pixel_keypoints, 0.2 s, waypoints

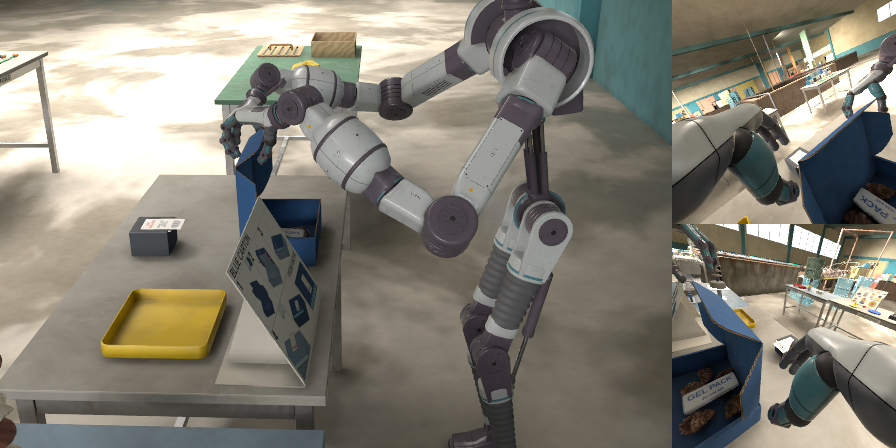R -269 -225 2379, 17 98 1, -82 15 -55, 66, tips 22 15 154, 34 102 155, 9 101 154. L -224 -192 1988, -25 69 68, 84 51 -21, 66, tips 21 -15 153, 34 -101 155, 9 -101 154. Base. Camera 942, -1 -92 -39

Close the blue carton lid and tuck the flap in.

R405331500423387499400391501t500500500i500500500m500500500 L399356494413421493387401499t500500500i500500500m500500500 B500500501
